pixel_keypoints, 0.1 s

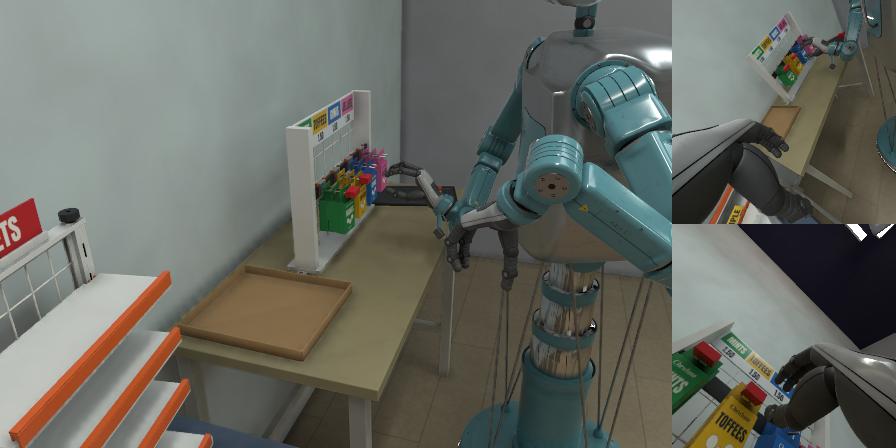R 145 -111 1496, -93 -9 35, -6 -93 -37, 30, tips 15 24 125, 24 70 125, 6 70 125. L 229 74 879, 3 91 40, 63 29 -72, 70, tips 15 -4 125, 24 -89 126, 7 -90 126. Base. Camera 703, -4 -91 -40

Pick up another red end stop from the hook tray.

R604430525562449527559423529t500500500i500500500m500500500 L651462500670586498621554502t500500500i500500500m500500500 B500500500
